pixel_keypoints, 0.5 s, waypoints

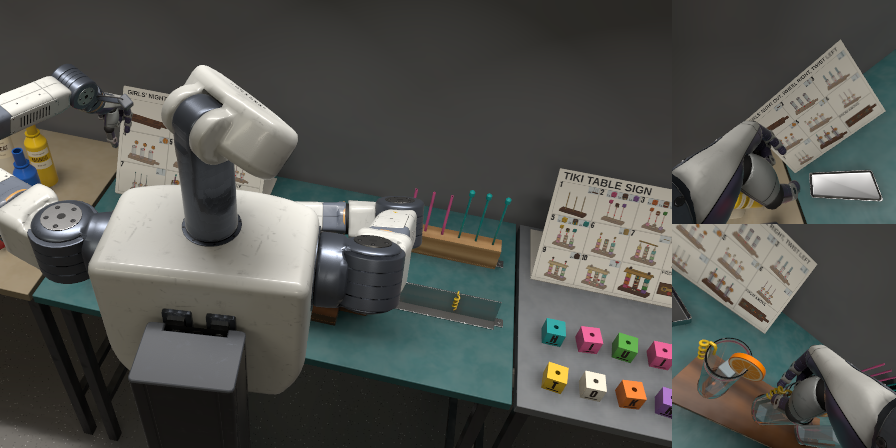R -198 49 1510, -7 70 71, 25 -67 70, 3, tips 16 33 125, 16 57 126, 6 44 67, -10 41 60, -21 41 54. L -507 -210 1523, -7 70 71, -24 68 -70, 27, tips 15 -18 124, 15 -76 126, 7 -44 74, -10 -40 66, -21 -39 59. Base. Camera 1281, 7 -70 -71

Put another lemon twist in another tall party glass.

R414475500412537498418523502t500494500i499507500m500500501r500500500l500500501 L277302500282374502289359498t500500500i500499500m500500499r500500500l500500500
